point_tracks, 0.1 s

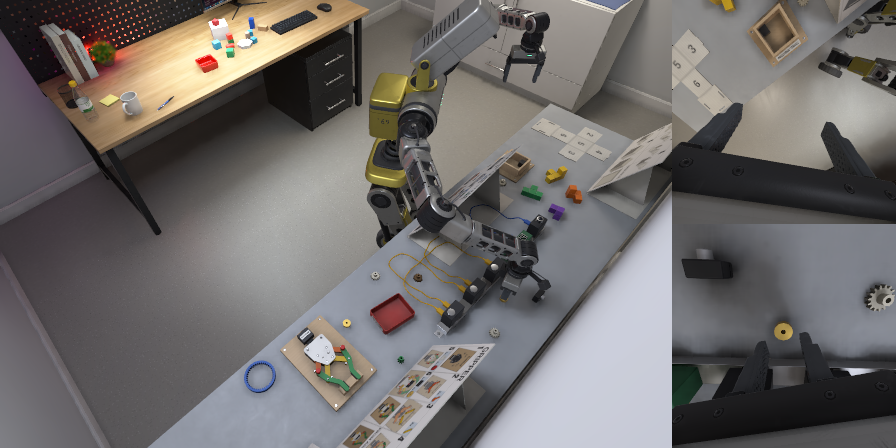R 547 214 1395, 5 63 78, -52 68 -51, 38. L 683 -540 1619, 5 63 78, -99 -5 10, 95. Base. Camera 1303, -5 -63 -78
0: (516.2, 269.6, 1.301)
1: (508.7, 283.2, 1.410)
2: (503.0, 296.8, 1.380)
10: (528.4, 47.2, 1.525)
11: (502.9, 77.3, 1.625)
12: (534.9, 77.9, 1.613)
base: (0.000, 0.000, 0.000)

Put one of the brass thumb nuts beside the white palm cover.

0: (515.1, 272.6, 1.314)
1: (507.8, 285.8, 1.422)
2: (502.0, 299.4, 1.392)
10: (528.5, 47.2, 1.525)
11: (502.9, 77.3, 1.625)
12: (534.9, 77.9, 1.613)
